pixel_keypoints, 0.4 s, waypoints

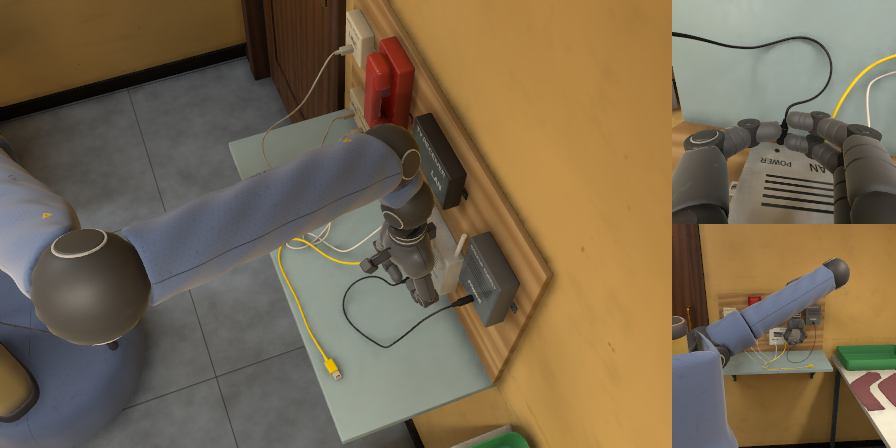R 125 98 1303, 9 49 87, -48 -74 47, 4, tips 0 -15 158, 15 12 160, -15 11 161. Base. Camera 1238, 0 -53 -85

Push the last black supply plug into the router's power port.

R577535507580588508574575506t500503499i500498499m500497499 B500500500
